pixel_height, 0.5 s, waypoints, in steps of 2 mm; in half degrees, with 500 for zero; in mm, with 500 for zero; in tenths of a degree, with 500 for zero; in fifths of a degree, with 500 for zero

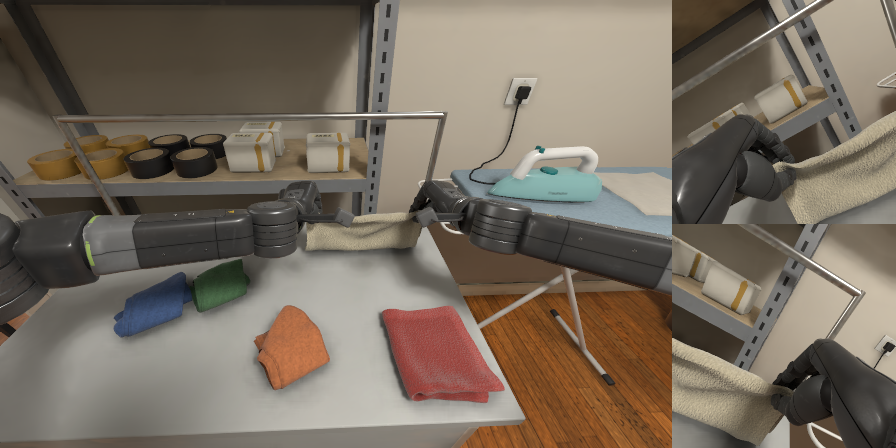R 184 341 501, -21 83 52, -3 -53 85, 2, tips 15 35 124, 21 52 126, 4 52 125, -13 50 121, -28 55 109. L -44 338 495, 18 83 53, 2 53 -85, 2, tips 15 -37 124, 20 -54 125, 4 -55 125, -12 -53 121, -27 -50 109. Base. Head 0 27. Camera 1278, 0 60 80, 100 0 0

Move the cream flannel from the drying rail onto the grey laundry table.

R419255438500500500498t501518493i498487495m501495497r500500500l501500501 L315256440500500500498t502485494i499510496m501504498r500500500l500500500 B500500500 E500500
